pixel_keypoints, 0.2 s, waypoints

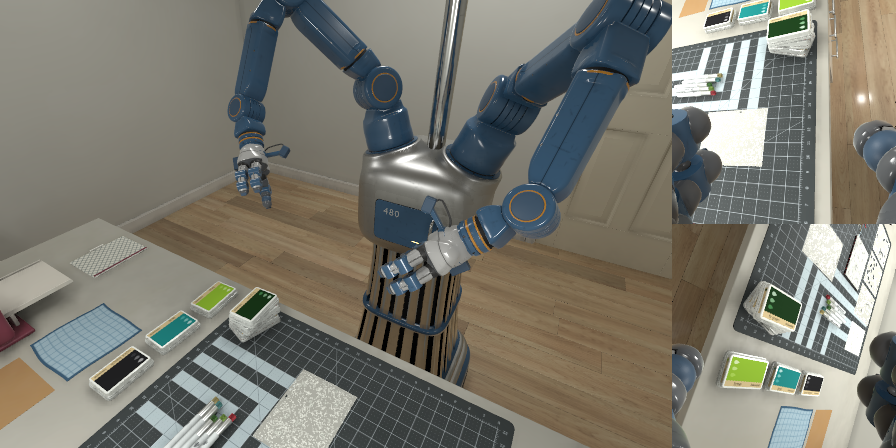R -182 -73 875, 19 95 -23, -13 -21 -97, 94, tips 0 -59 116, 15 58 117, -15 58 117. L 117 74 645, -78 42 47, 40 -23 89, 81, tips 0 52 116, 15 -51 118, -15 -51 118. Camera 638, 0 -85 -53

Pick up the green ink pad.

R415402460424483482422468470t500499500i500501500m500501500 L616518493564552502545580497t500502500i500498500m500498500
